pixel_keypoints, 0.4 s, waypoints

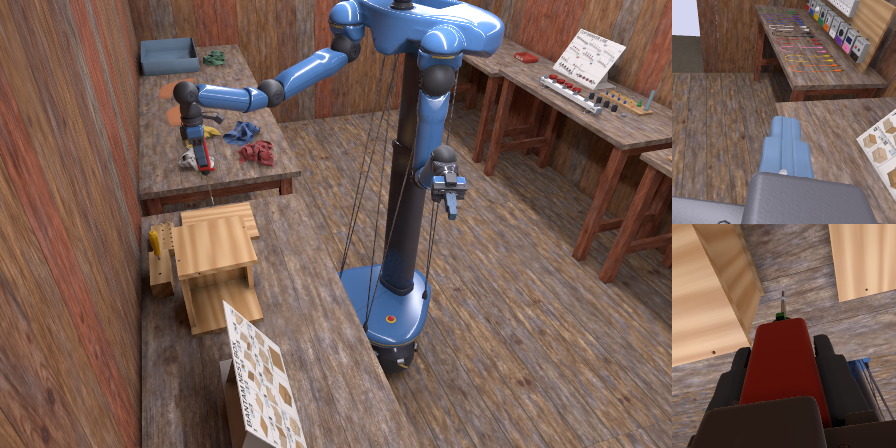R -450 -223 1678, 7 82 57, -22 -55 81, 46. L 324 -28 1393, -2 79 -62, -100 -2 1, 0. Base. Camera 1300, 2 -80 -60

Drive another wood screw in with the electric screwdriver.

R386364437393422444390409439 L610436500610483500620484500 B500500500
